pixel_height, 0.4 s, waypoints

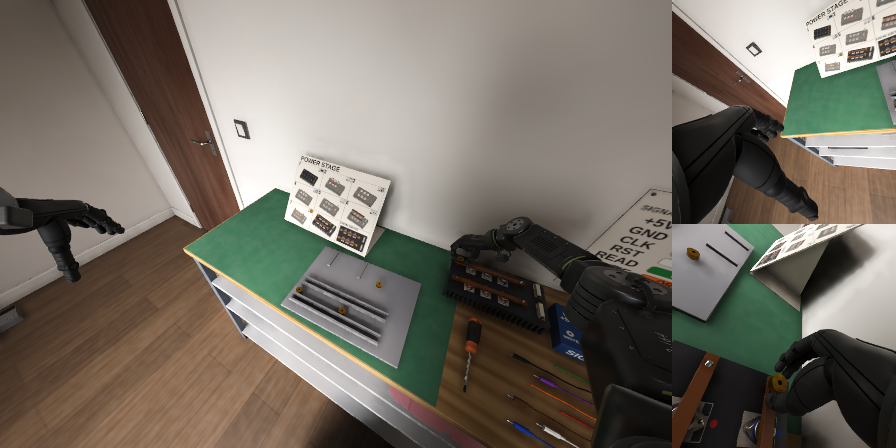R 422 581 498, 0 100 0, -67 0 74, 25, tips 12 20 105, 20 58 105, 6 58 106, -8 34 56, -18 34 49. L -376 260 241, 0 100 0, 13 0 -99, 81, tips 13 10 103, 18 -89 104, 3 -90 105, -11 -90 102, -24 -88 86. Base. Camera 664, 0 65 76, 100 0 0

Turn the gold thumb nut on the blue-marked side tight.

R460257083500500500490t500506500i500496501m500494500r500500499l501499501 L095249404500500500500 B500500500
